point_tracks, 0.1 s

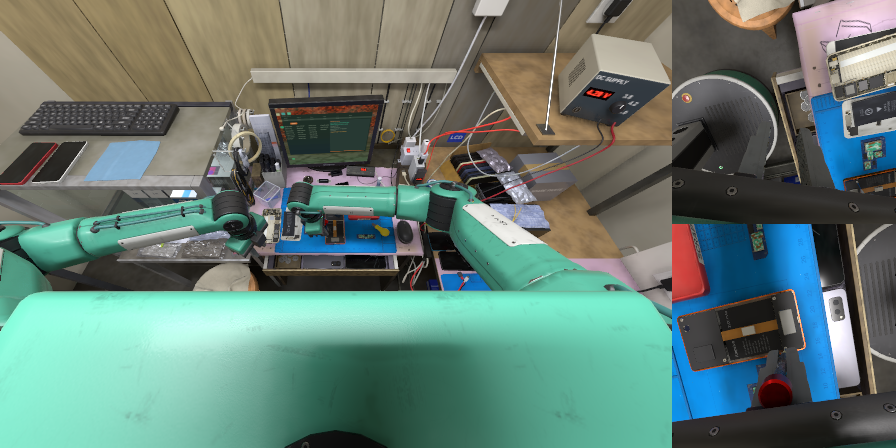R -39 26 792, 27 46 85, -2 88 -47, 6. L -236 75 682, -1 50 87, 42 -79 46, 27. Base. Head 0 60. Camera 766, 0 -50 -87
0: (312.1, 213.5, 0.690)
1: (324.2, 227.0, 0.798)
2: (323.9, 233.6, 0.786)
10: (243.9, 228.8, 0.578)
11: (261.8, 241.2, 0.693)
12: (253.0, 254.1, 0.671)
base: (0.000, 0.000, 0.000)
head: (-0.001, 1.049)

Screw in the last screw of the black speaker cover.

0: (313.5, 217.8, 0.683)
1: (323.2, 228.4, 0.796)
2: (325.6, 233.0, 0.787)
10: (243.9, 228.8, 0.578)
11: (261.9, 241.2, 0.693)
12: (253.0, 254.1, 0.671)
